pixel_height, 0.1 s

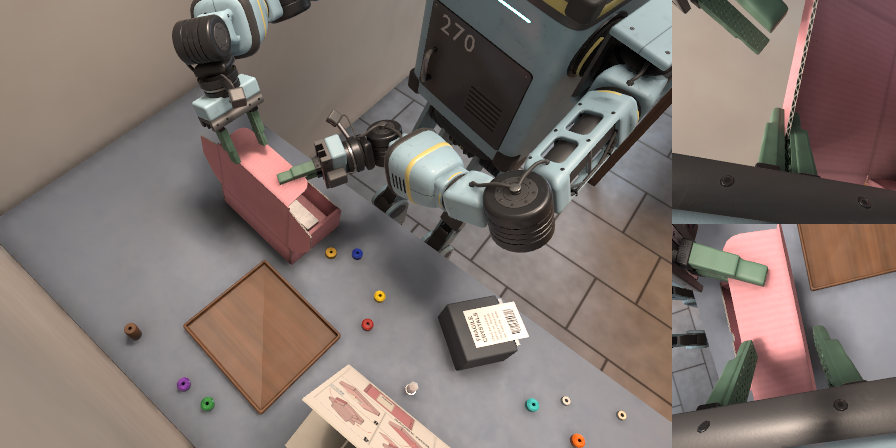R -108 716 589, 31 90 -29, -70 1 -71, 55. L -37 751 546, -93 19 -33, 15 98 16, 2. Base. Camera 976, 7 86 51, 100 -8 0

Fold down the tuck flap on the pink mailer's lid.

R248150252500500500500 L283180221501500499498 B500500500
